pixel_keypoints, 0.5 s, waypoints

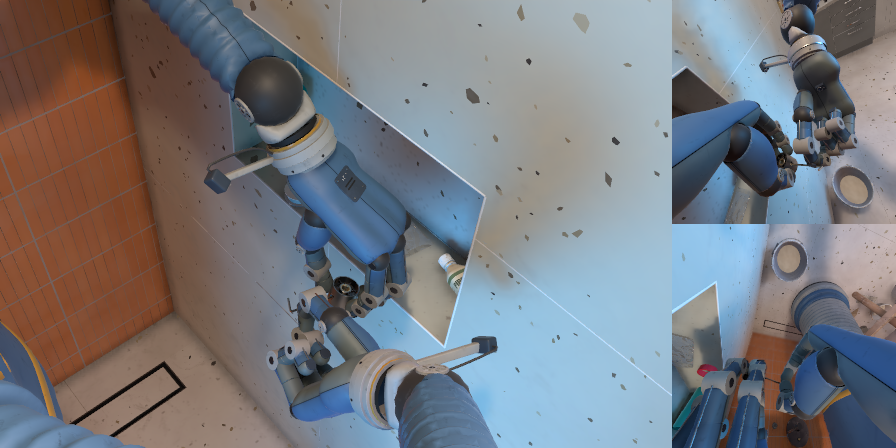R -50 119 1071, -49 -64 60, -27 76 59, 0, tips 29 65 177, 34 85 177, 11 71 102, -19 69 91. L 12 92 1093, -8 64 76, -89 -39 24, 29, tips 27 -44 197, 42 -98 199, 10 -101 199, -19 -69 90. Camera 998, 4 -65 -76

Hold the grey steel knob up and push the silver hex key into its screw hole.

R506723499465618499461633499t502512494i502491496m500501499r500500499 L494534486494590496517598499t503475493i498512496m500510496r500500500
